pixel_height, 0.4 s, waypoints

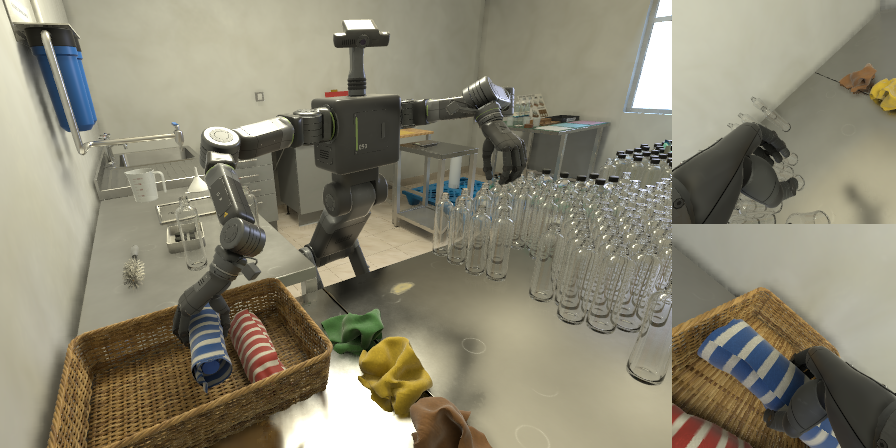R -292 487 600, -3 100 -2, -86 -4 -52, 47, tips 20 13 124, 21 76 125, 4 74 126, -13 74 122, -28 75 109. L 398 252 887, 0 100 0, -38 0 93, 31, tips 15 -24 124, 21 -70 125, 4 -70 125, -13 -70 122, -28 -72 110. Base. Camera 604, -2 38 93, 100 4 0

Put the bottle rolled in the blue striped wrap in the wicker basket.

R206341102500499500485t499534492i500479496m500489496r500496499l501498500 L495176353500499500501t500500500r500500500l500500500 B500500500
